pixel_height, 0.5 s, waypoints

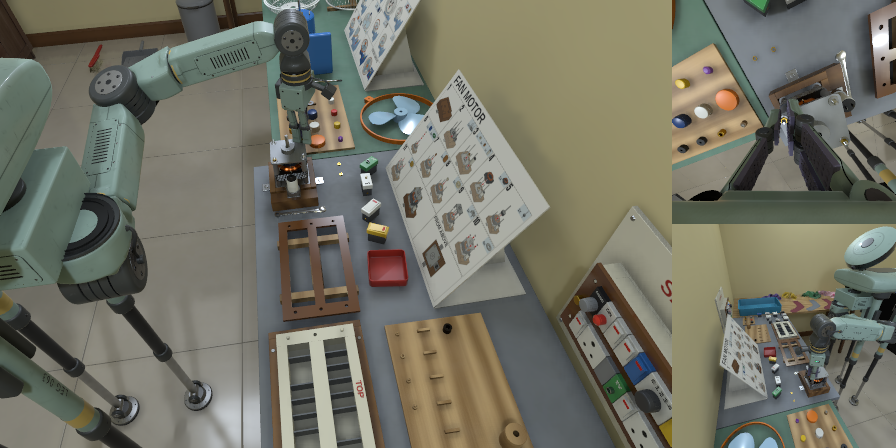R -101 640 847, 0 100 0, -28 0 -96, 7. Base. Camera 770, -3 75 66, 100 4 0

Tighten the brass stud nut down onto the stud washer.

R302134129500512500515
